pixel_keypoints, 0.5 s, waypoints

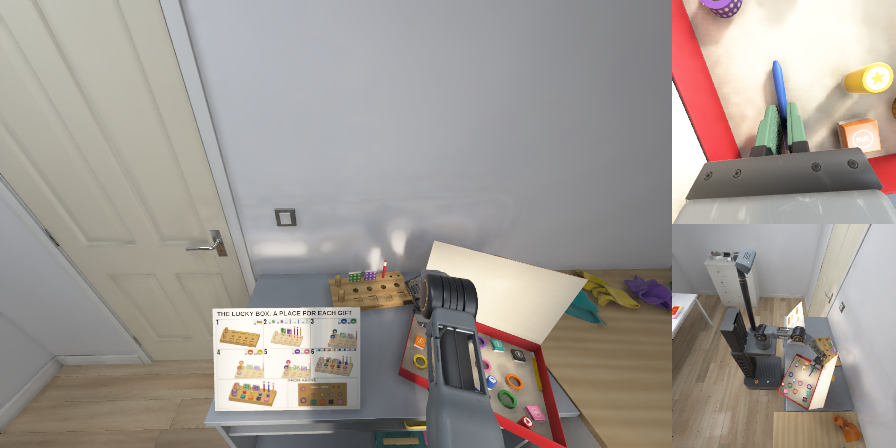R 370 392 847, 41 88 22, -57 44 -70, 11. Base. Camera 808, 0 -85 -53

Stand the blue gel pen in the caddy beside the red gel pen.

R588606479599642475597649484 B500500500
